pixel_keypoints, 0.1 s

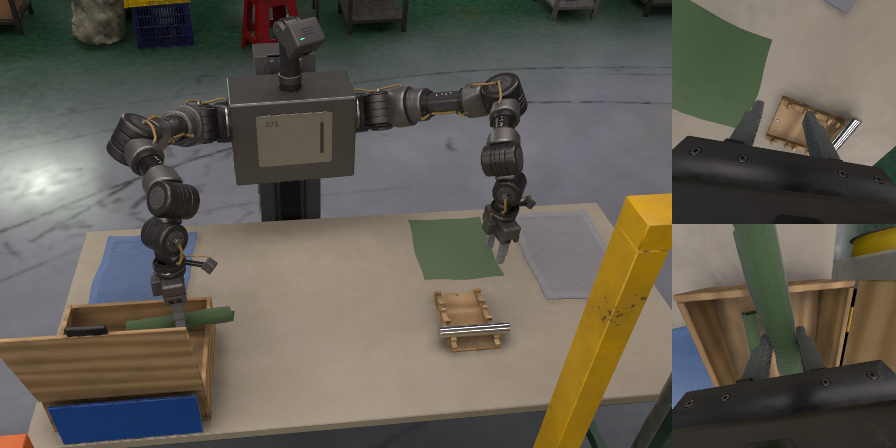R -345 209 1427, 4 88 47, 27 44 -86, 32. L 418 73 1695, -2 78 63, 27 61 -75, 52. Base. Camera 1259, 1 -78 -63

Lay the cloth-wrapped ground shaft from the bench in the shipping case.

R336568499344634490344640509 L665485500663552500651526500 B543498445
